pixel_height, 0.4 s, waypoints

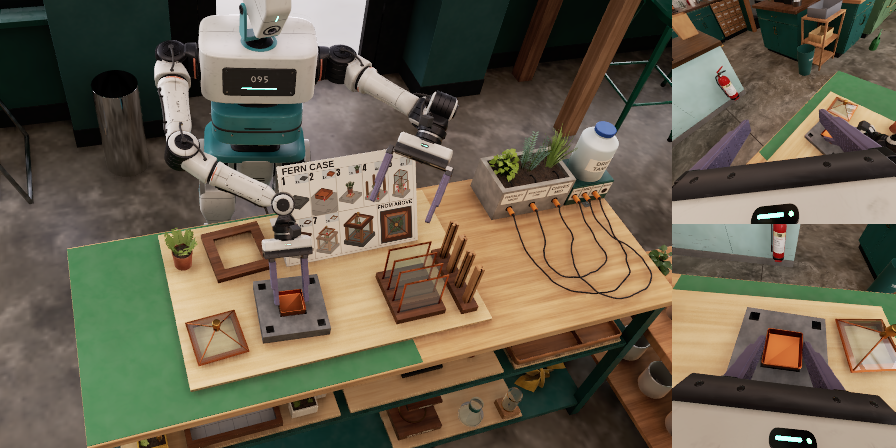R 42 1530 1067, 15 73 -66, -97 0 -22, 69. L 278 1161 1089, -32 61 -72, -92 0 40, 128. Base. Camera 1600, 8 75 66, 99 -11 0

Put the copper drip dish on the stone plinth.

R290299062500500500517 L400206439 B500500500
